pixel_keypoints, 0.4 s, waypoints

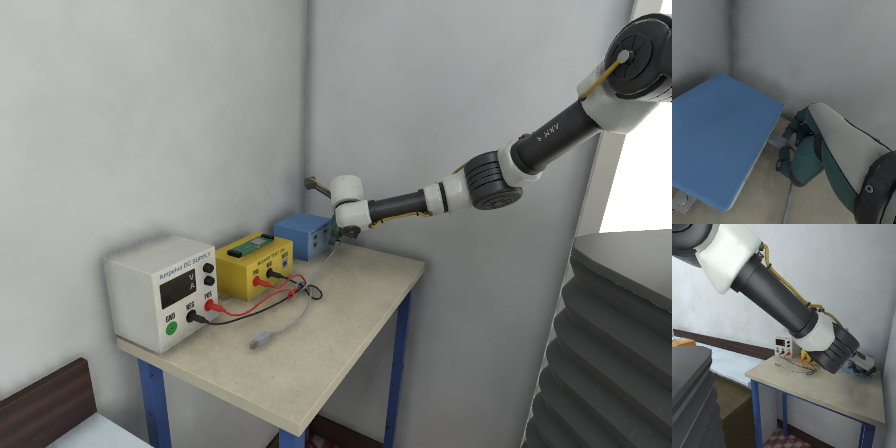R -5 50 1107, -30 83 47, 41 -33 85, 3, tips 14 34 106, 18 59 109, 7 45 63, -10 43 56, -22 42 51. Camera 442, 4 -94 -33

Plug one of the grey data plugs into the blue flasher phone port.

R512467497496526494501520500t500494501i499506500m500500500r500500500l500500500
